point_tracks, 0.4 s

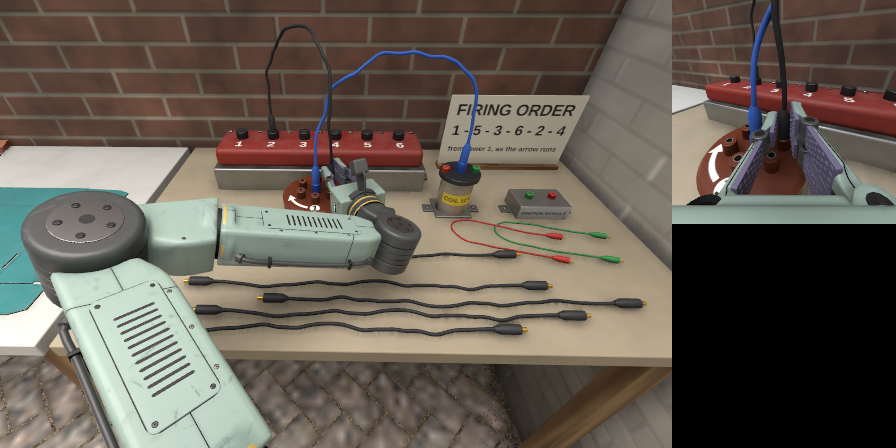R -6 -105 671, -36 -55 75, 93 -24 28, 15. Base. Camera 1307, 0 -76 -65
0: (356.2, 200.8, 0.581)
1: (324.0, 173.2, 0.666)
2: (339.8, 169.9, 0.676)
base: (0.000, 0.000, 0.000)

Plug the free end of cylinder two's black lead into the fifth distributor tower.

0: (356.3, 199.6, 0.579)
1: (321.7, 172.3, 0.663)
2: (342.1, 168.0, 0.675)
